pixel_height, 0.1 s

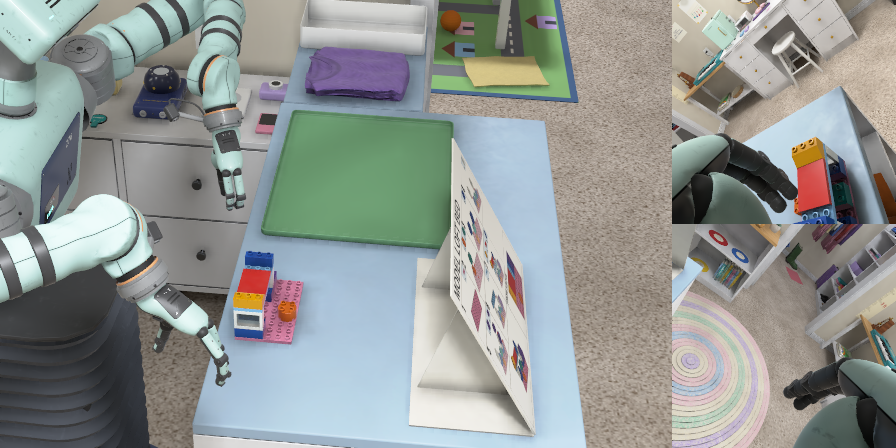R -160 933 987, 0 100 0, 88 0 -47, 81, tips 13 -10 103, 18 89 104, 3 90 105. L -155 1017 1470, 0 100 0, -39 0 92, 30, tips 12 -18 104, 17 -60 105, 4 -60 105. Base. Camera 1204, 2 59 81, 100 -3 0

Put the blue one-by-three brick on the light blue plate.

done
